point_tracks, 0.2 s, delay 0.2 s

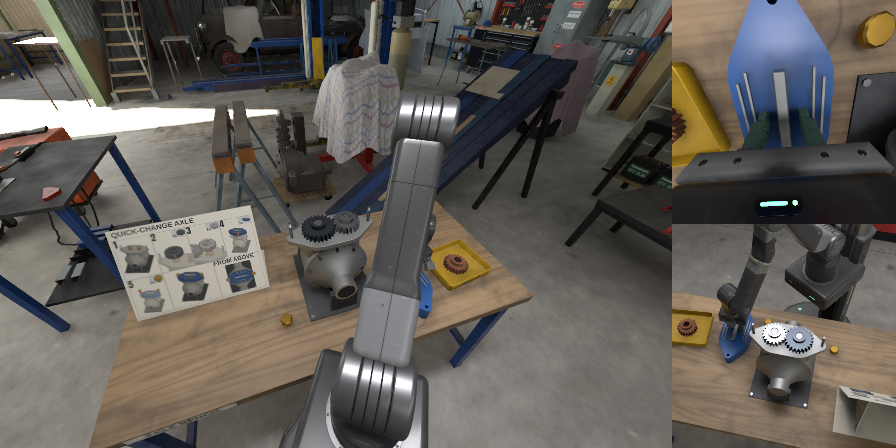R 250 173 901, 0 75 66, -95 20 -23, 40. Camera 793, 0 -75 -67
0: (413.6, 249.2, 0.821)
1: (414.1, 270.6, 0.908)
2: (398.9, 274.8, 0.894)

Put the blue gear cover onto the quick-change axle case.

0: (413.7, 249.7, 0.821)
1: (409.1, 272.2, 0.904)
2: (404.0, 273.6, 0.899)
